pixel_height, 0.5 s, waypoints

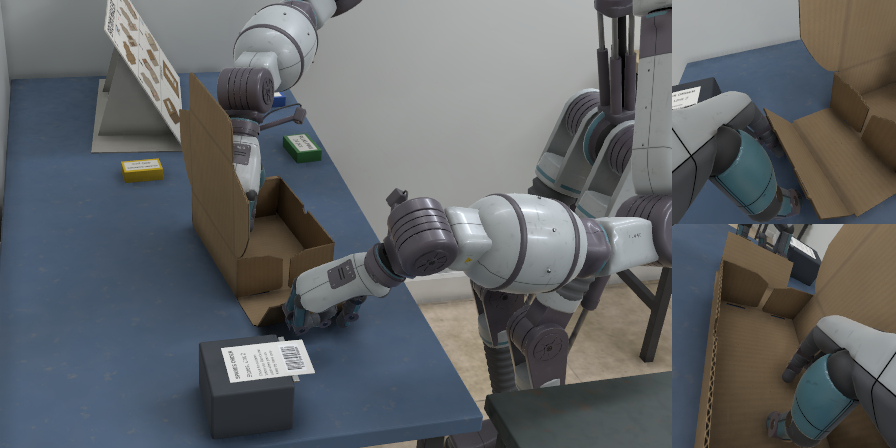R -112 854 1488, 0 100 -1, -10 -1 -99, 27, tips 22 25 152, 22 90 154, 9 54 90. L 28 848 1215, -5 91 40, 96 -7 27, 30, tips 21 -23 153, 21 -94 155, 9 -54 93. Base. Camera 877, 3 49 87, 100 -6 0

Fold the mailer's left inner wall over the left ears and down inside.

R244241000502500500501t500500501i500501501m500500500 L312309032496494514501t500500500i500501499m500499499 B500500500
